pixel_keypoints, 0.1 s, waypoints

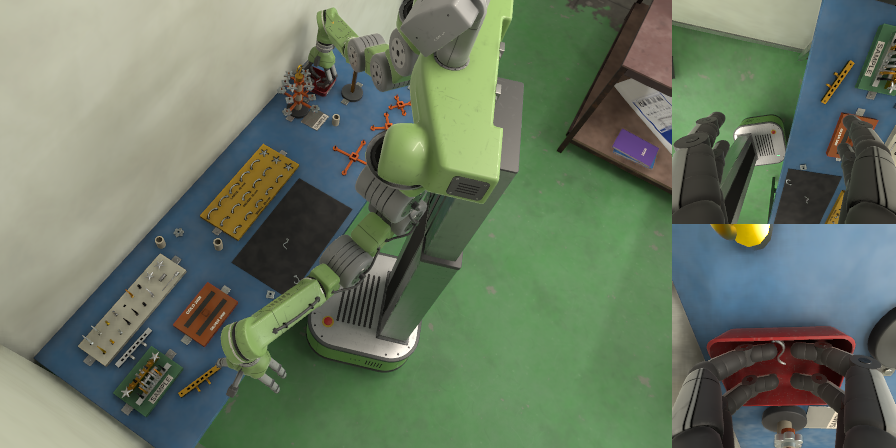R -68 -522 1971, -18 61 78, 88 44 -14, 12, tips 18 -14 130, 18 15 131, -18 14 131, -18 -14 130. L -201 345 1265, -9 47 88, -92 -37 11, 126, tips 18 74 147, 18 -74 147, -18 -74 147, -18 74 147. Base. Camera 1505, 9 -46 -88

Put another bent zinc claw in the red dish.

R486247500478287499483290500t500501500i500500500m500500499r500500500 L412696500388697500443733500 B500500500
